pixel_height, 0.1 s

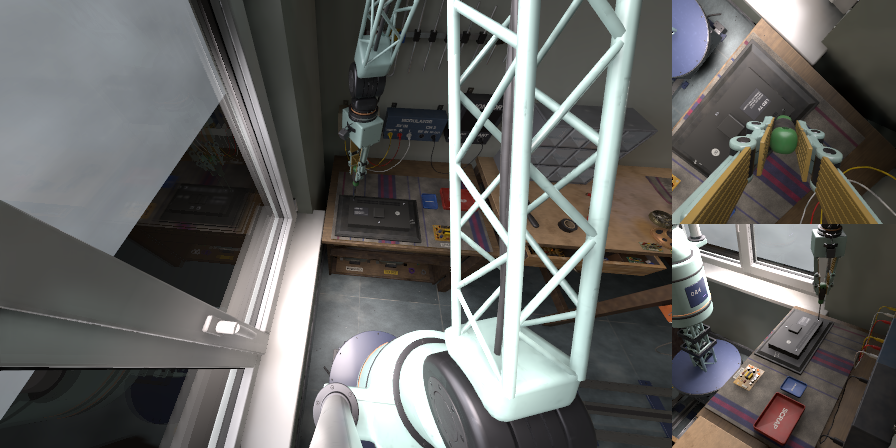R 83 638 659, 0 100 0, -48 0 87, 30. Camera 882, 0 84 54, 100 0 0

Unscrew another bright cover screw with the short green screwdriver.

R356171242500483500470
